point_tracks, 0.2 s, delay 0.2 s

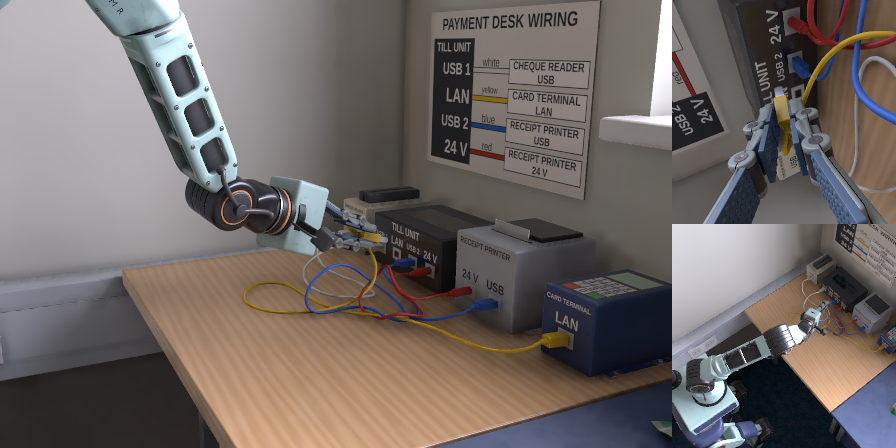R 37 15 1084, 63 17 76, -23 97 -3, 12. Camera 372, 0 -97 -24
0: (307.0, 219.3, 0.993)
1: (362.0, 222.9, 1.084)
2: (357.1, 243.5, 1.083)

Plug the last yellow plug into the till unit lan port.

0: (339.1, 248.1, 1.001)
1: (377.8, 235.3, 1.104)
2: (375.9, 248.3, 1.106)
